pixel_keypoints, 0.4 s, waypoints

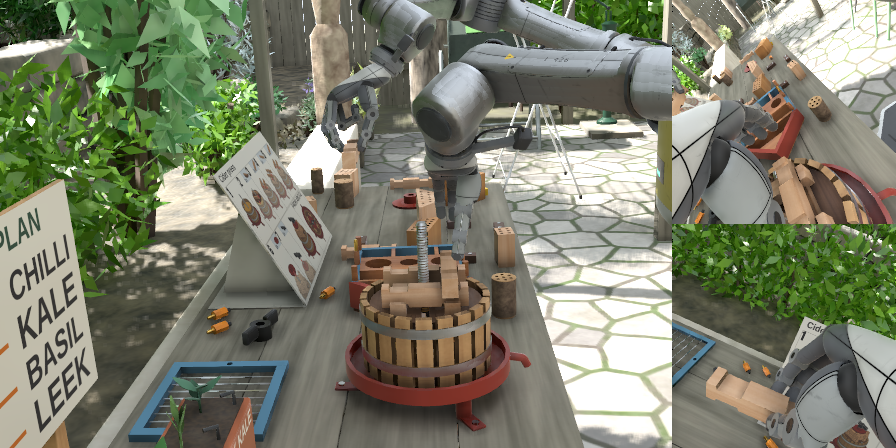R 28 -141 1462, 3 100 2, -99 3 12, 16, tips 16 36 133, 26 68 135, 7 68 134, -11 47 60. L 177 18 1149, 6 95 31, -10 32 -94, 104, tips 7 26 126, 25 -129 124, 7 -129 125, -11 -130 121. Base. Camera 602, -7 -95 -29

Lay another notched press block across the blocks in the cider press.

R522306443530412444518413443t505530487i497483494m499484493r500500500 L597351450603504448595463454t500502499i500500500m500500500r500501500 B500500500
